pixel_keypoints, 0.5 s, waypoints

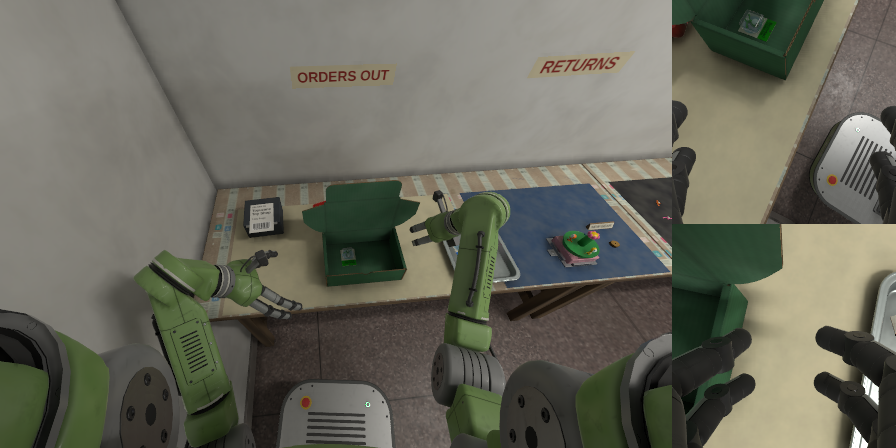R 261 27 776, -15 19 97, 94 -26 20, 43, tips 18 -29 147, 18 30 147, -18 30 146, -18 -30 146. L -135 141 630, 52 21 83, 48 73 -48, 126, tips 18 74 147, 18 -74 147, -18 -74 147, -18 74 147. Base. Camera 1565, 0 -59 -81

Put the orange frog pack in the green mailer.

R650467622614489598629477606t500501499i500499500m500501500r500499500 L403584501455627501432550501 B500500500
